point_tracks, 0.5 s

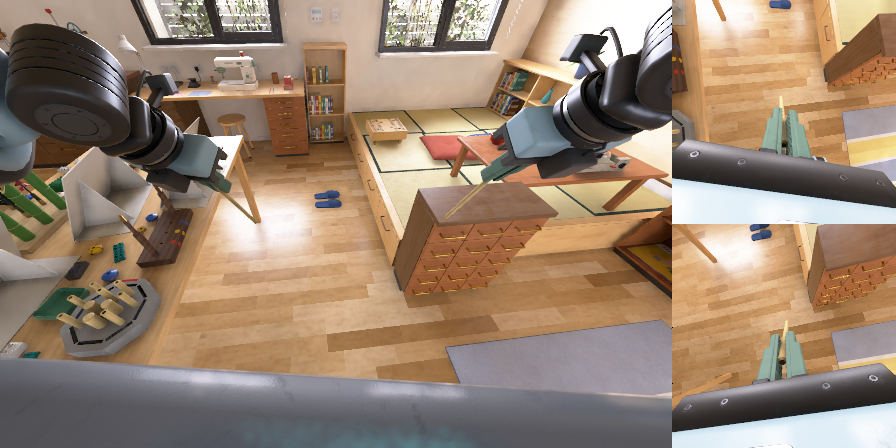R 249 -80 353, -6 22 97, 99 -9 8, 7. L -206 -70 401, 12 23 97, 98 15 -15, 7. Base. Head 3 45. Camera 672, 0 -70 -71
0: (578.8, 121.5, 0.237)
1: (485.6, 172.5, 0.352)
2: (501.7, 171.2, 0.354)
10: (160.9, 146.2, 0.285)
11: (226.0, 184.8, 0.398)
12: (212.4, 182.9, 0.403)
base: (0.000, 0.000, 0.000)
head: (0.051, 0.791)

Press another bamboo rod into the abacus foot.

0: (578.1, 121.4, 0.237)
1: (487.4, 172.2, 0.354)
2: (499.3, 171.3, 0.355)
10: (161.7, 145.9, 0.285)
11: (224.6, 184.4, 0.400)
12: (214.5, 183.0, 0.403)
base: (0.086, -0.037, 0.211)
head: (0.052, 0.788)
